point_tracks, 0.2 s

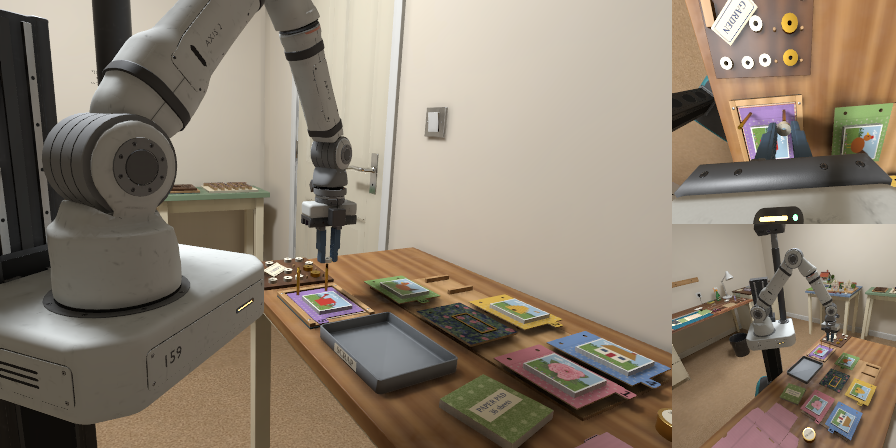R -18 71 944, -4 97 22, 88 -7 47, 19. Base. Camera 363, 4 -98 -22
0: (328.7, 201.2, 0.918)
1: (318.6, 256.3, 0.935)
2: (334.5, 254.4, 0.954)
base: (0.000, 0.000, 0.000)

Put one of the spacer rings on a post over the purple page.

0: (328.0, 203.0, 0.920)
1: (319.5, 257.7, 0.940)
2: (332.2, 256.2, 0.954)
